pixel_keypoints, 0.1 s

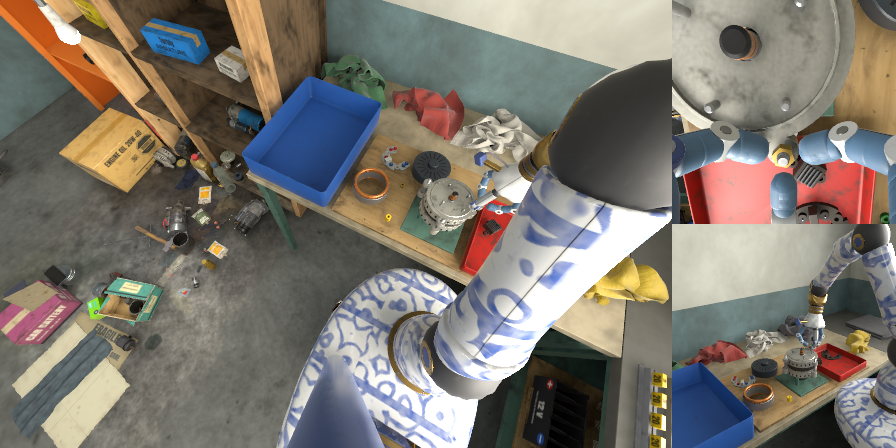R 368 -51 651, -15 36 92, 87 -40 30, 23, tips 0 -20 133, 17 10 132, -17 10 133. Base. Camera 711, 0 -40 -91

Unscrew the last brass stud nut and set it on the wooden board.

R681431499635467505651470493t500500500i499501500m500500499 B500500500
